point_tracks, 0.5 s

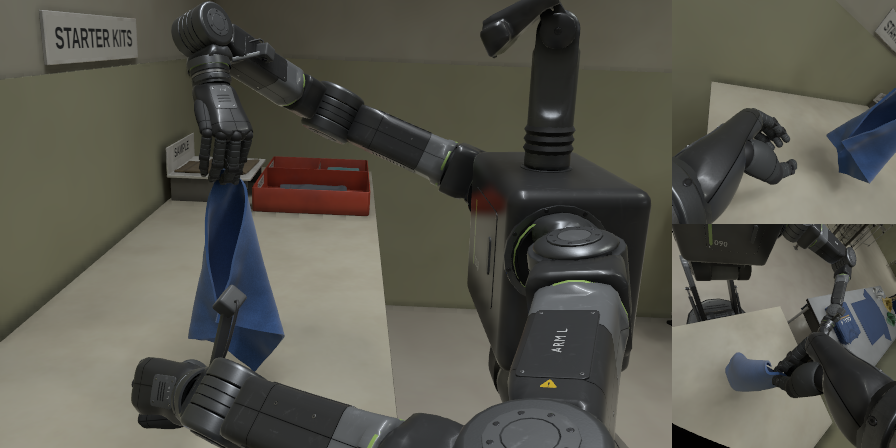R -166 -76 951, -15 87 46, 52 47 -71, 0, tips 18 38 125, 22 52 126, 4 50 125, -13 47 122, -27 49 109. L -190 196 782, 8 23 97, 99 7 -9, 28, tips 15 -25 124, 21 -69 125, 4 -68 125, -12 -69 122, -27 -71 109. Base. Camera 602, 4 -96 -29
0: (234.2, 99.7, 0.895)
1: (225.9, 171.4, 0.958)
2: (230.9, 176.7, 0.944)
3: (0.018, 0.038, 0.125)
4: (0.022, 0.052, 0.126)
5: (0.004, 0.050, 0.125)
6: (-0.013, 0.047, 0.122)
7: (-0.027, 0.049, 0.109)
10: (153.1, 377.0, 0.665)
11: (205.5, 377.5, 0.779)
12: (169.0, 374.0, 0.784)
13: (0.015, -0.025, 0.124)
14: (0.021, -0.069, 0.125)
15: (0.004, -0.068, 0.125)
16: (-0.012, -0.069, 0.122)
17: (-0.027, -0.071, 0.109)
base: (0.000, 0.000, 0.000)

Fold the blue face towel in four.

0: (234.3, 99.6, 0.895)
1: (225.9, 171.3, 0.958)
2: (230.9, 176.6, 0.944)
3: (0.018, 0.064, 0.114)
4: (0.020, 0.037, 0.120)
5: (0.005, 0.045, 0.122)
6: (-0.013, 0.046, 0.122)
10: (153.0, 377.2, 0.665)
11: (205.4, 377.6, 0.779)
12: (169.0, 374.1, 0.784)
